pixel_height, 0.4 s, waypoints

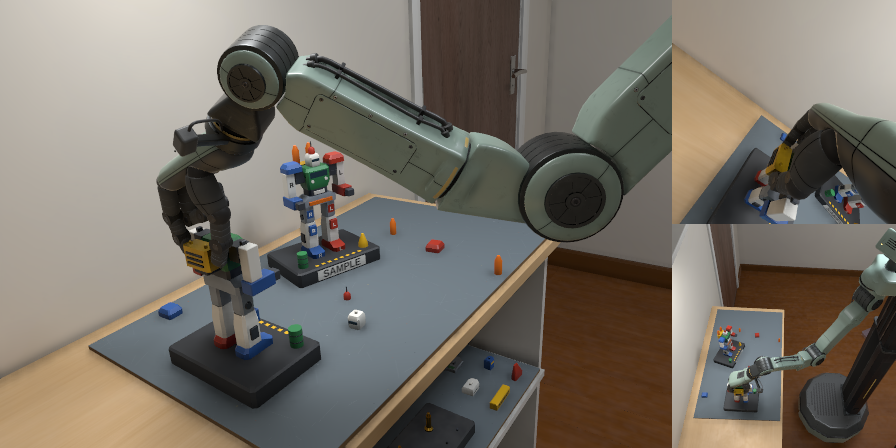R -199 271 652, -3 100 2, -78 -4 62, 26, tips 19 25 148, 20 85 150, 8 54 76, -14 52 68. Base. Camera 476, -3 36 93, 100 8 0

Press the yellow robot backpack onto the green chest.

R201245207499500500485t502520496i503480495m500500500r500500500 B500500500
